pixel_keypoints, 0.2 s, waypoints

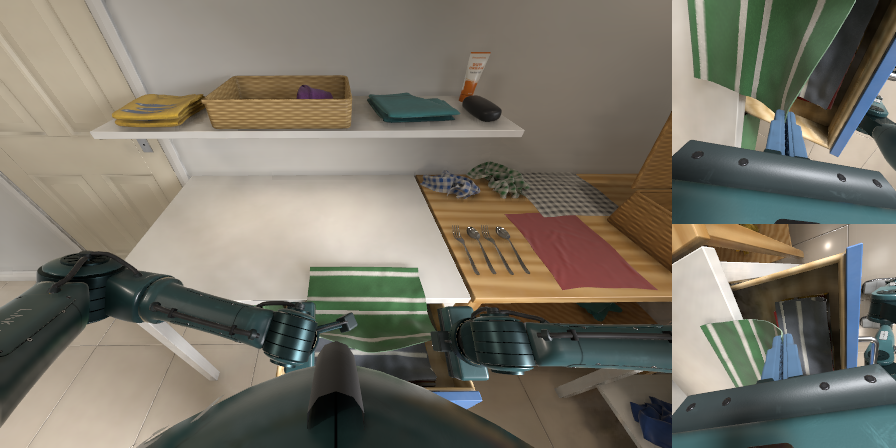R 219 246 504, 1 43 90, 1 90 -43, 2. L -63 241 514, -1 42 91, 2 91 -42, 2. Base. Head 0 43. Camera 1404, 0 -73 -68

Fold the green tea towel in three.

R630633495603640487604652490 L464624503470648490470636488 B500500500 E501499
